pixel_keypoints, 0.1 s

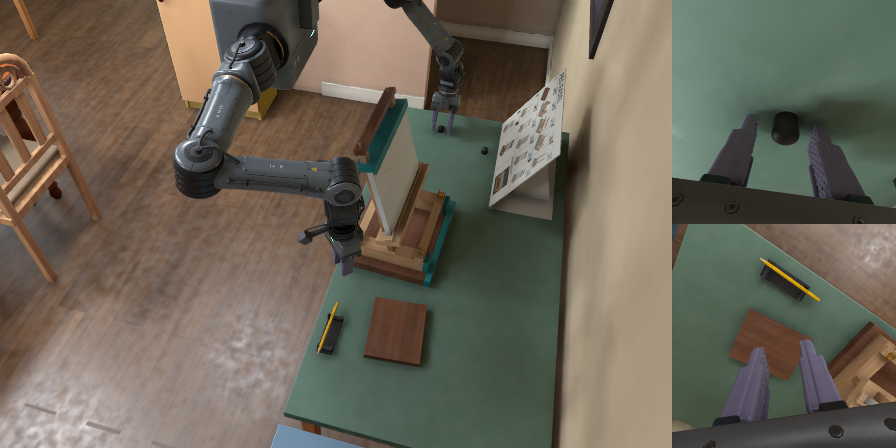R 17 97 1434, 2 66 76, -44 -67 59, 30. L 390 -358 2213, -9 88 46, 96 20 -20, 48. Base. Camera 1464, -2 -66 -75

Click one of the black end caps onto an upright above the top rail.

R505510500 L609308500613358500595353500 B500500500
